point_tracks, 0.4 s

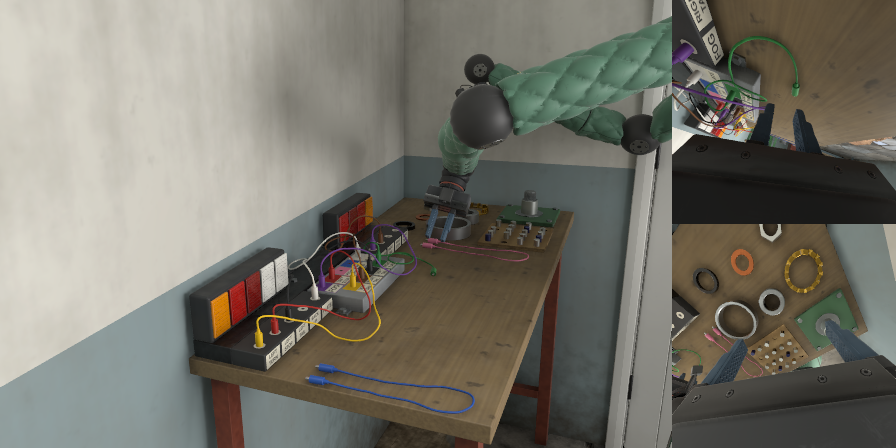R 429 -257 1962, 3 95 30, 74 -22 63, 110. L 253 27 1627, -34 90 -27, 92 25 -30, 28. Camera 604, -3 -95 -30
0: (477.4, 98.5, 1.927)
1: (463.0, 141.5, 1.921)
2: (488.7, 135.5, 2.004)
10: (449.1, 191.6, 1.660)
11: (444.4, 236.3, 1.620)
12: (426.1, 231.4, 1.635)

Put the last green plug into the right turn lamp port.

0: (477.3, 98.4, 1.926)
1: (463.0, 141.4, 1.920)
2: (488.7, 135.4, 2.003)
10: (445.5, 208.2, 1.674)
11: (444.2, 250.3, 1.616)
12: (426.0, 248.1, 1.637)
